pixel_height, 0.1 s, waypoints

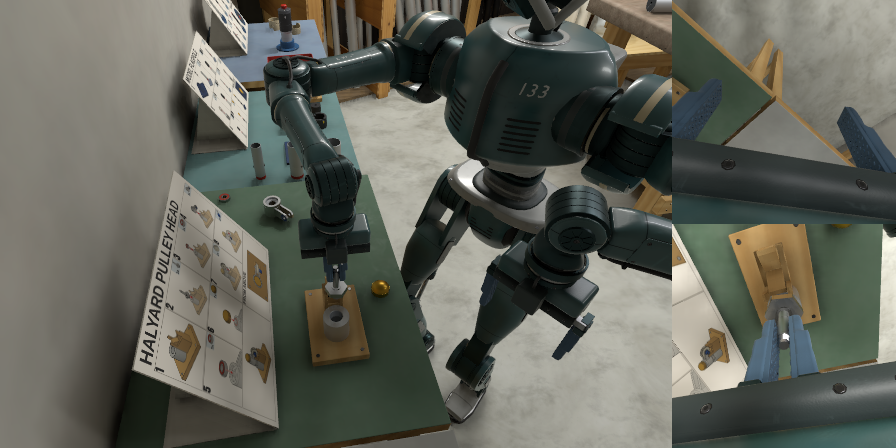R -11 572 471, 1 100 2, 99 -1 11, 11. L 264 532 341, 0 100 1, 66 0 -76, 110. Base. Camera 746, -1 69 72, 100 2 0

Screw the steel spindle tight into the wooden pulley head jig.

R333283172499501501489 L521321214499500500500 B500500500
